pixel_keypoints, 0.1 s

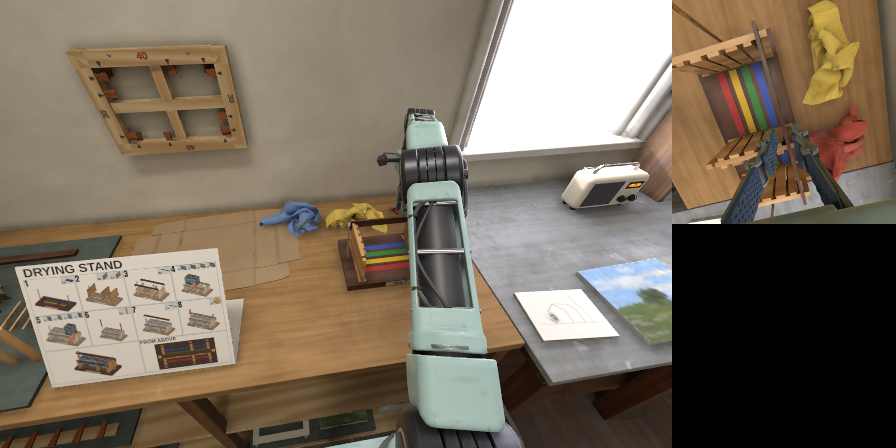R 211 -52 928, 0 74 67, -14 -66 73, 24. Base. Camera 746, 0 -75 -67

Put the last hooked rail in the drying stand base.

R567422492562477492558464493 B500500500
